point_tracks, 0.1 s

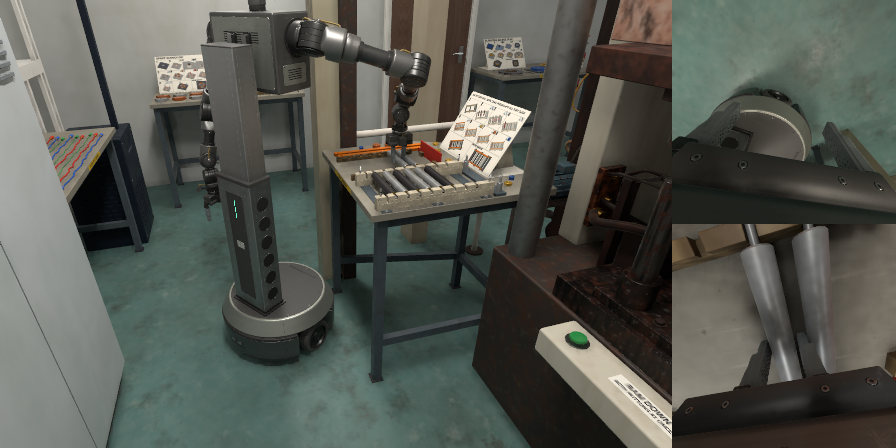R 280 -291 1906, 2 88 48, 96 -14 22, 35. L -610 -53 2181, 2 88 48, 49 -42 76, 110. Base. Camera 1549, -2 -88 -48
0: (398.4, 132.5, 1.848)
1: (391.3, 159.2, 1.900)
2: (402.7, 157.9, 1.912)
10: (213.2, 191.5, 2.123)
11: (225.6, 207.8, 2.230)
12: (207.8, 218.0, 2.131)
base: (0.000, 0.000, 0.000)

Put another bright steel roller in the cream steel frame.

0: (398.4, 132.5, 1.848)
1: (392.7, 159.0, 1.901)
2: (401.2, 158.0, 1.910)
10: (213.2, 191.6, 2.123)
11: (225.6, 207.8, 2.230)
12: (207.8, 218.1, 2.131)
